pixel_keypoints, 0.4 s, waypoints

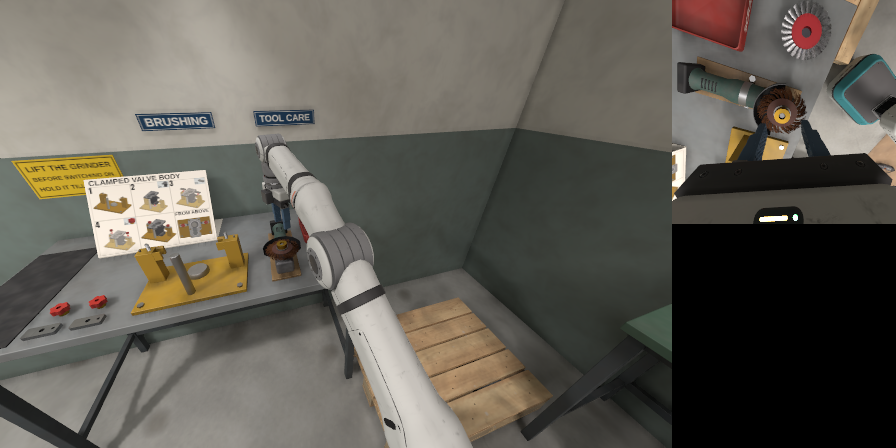R -170 -8 713, 0 86 51, 64 39 -66, 48. Base. Camera 1367, 0 -85 -52

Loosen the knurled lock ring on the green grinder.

R439478556441520550450533553
